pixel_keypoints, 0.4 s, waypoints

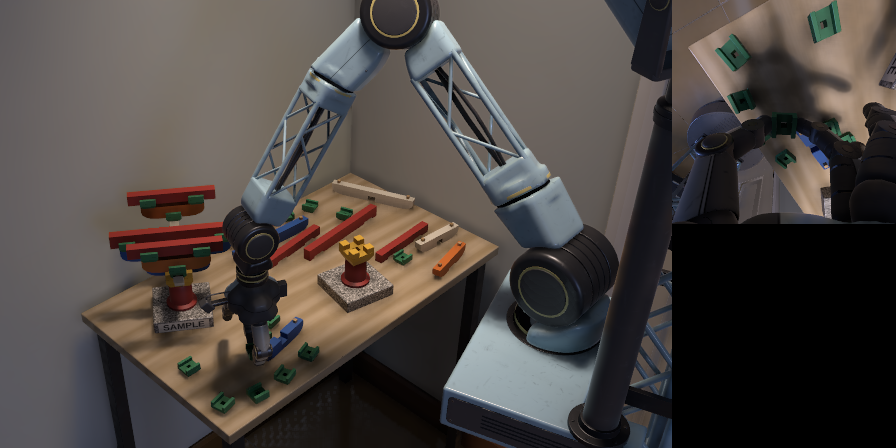R -158 242 1705, -2 81 59, -33 -56 76, 26, tips 0 -26 175, 30 108 169, 0 24 178, -30 108 170. Camera 1226, 1 -83 -56

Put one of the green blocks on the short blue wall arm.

R455567529460643532451630523t500521492i500488506m500468486r500491505
